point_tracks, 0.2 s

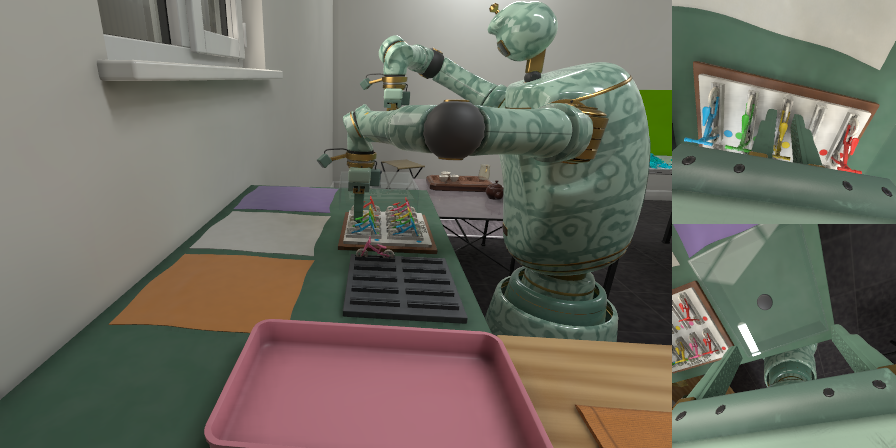R 161 -263 1136, 0 94 35, 18 -34 92, 110. L 53 -18 934, -2 95 32, 10 -32 94, 19. Base. Camera 346, 1 -94 -35
0: (393.1, 87.8, 1.094)
1: (389.6, 134.8, 1.076)
2: (391.9, 129.0, 1.196)
10: (359.6, 165.0, 0.895)
11: (357.9, 212.8, 0.952)
12: (357.1, 217.8, 0.915)
base: (0.000, 0.000, 0.000)

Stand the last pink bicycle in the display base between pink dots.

0: (393.2, 87.7, 1.094)
1: (389.6, 134.7, 1.076)
2: (392.0, 128.9, 1.196)
